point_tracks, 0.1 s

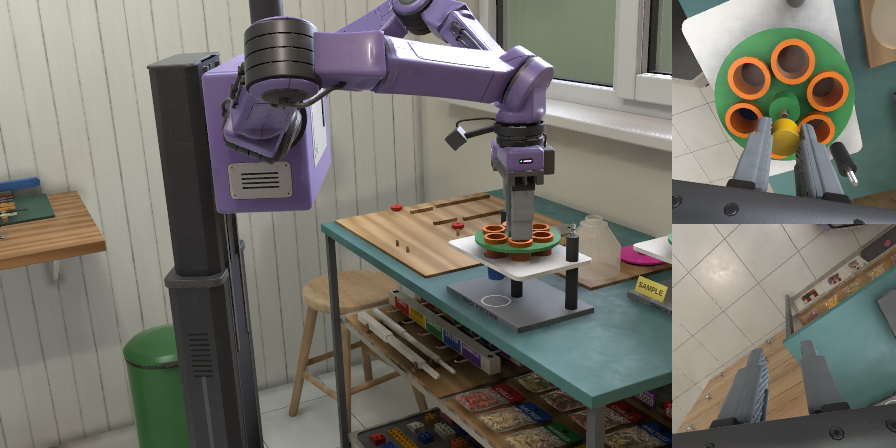R 263 4 1167, 6 95 29, 3 -30 95, 32. L 337 -34 1501, 6 95 30, 99 -3 -11, 24. Base. Camera 634, -7 -95 -30
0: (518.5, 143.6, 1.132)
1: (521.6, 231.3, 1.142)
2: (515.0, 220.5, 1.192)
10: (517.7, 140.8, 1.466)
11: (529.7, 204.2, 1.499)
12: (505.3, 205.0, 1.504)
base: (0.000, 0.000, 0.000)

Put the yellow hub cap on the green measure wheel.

0: (518.3, 143.2, 1.132)
1: (521.4, 230.9, 1.143)
2: (514.9, 220.1, 1.192)
10: (517.2, 141.6, 1.464)
11: (522.8, 205.4, 1.498)
12: (511.6, 205.8, 1.500)
